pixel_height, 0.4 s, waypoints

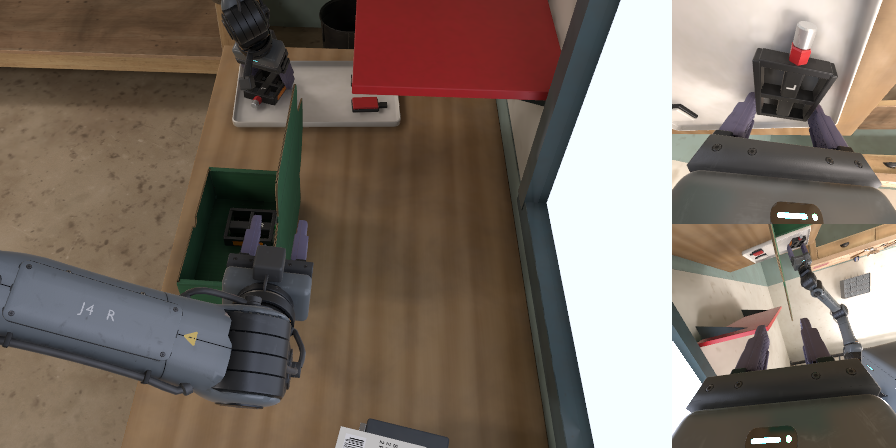R -70 649 521, 6 20 98, -99 -9 8, 45. L -136 914 1158, 15 91 37, -93 0 37, 71. Base. Camera 937, 0 77 64, 100 0 0

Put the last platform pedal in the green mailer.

L260063071501506500493 B500500500
